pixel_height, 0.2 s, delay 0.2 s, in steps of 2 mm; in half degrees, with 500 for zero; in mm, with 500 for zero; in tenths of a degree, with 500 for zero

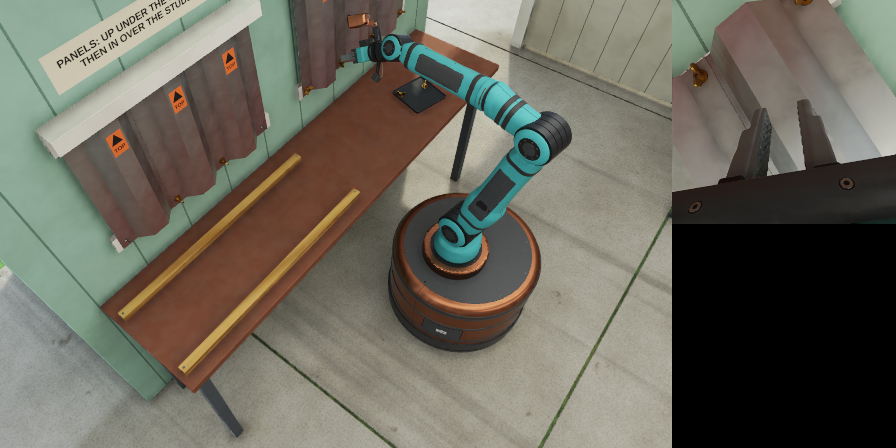R 6 1196 1544, -71 51 48, -68 -34 -65, 24. Base. Camera 2289, -2 82 57, 100 3 0

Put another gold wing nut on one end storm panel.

R378050522471526471500 B500500500
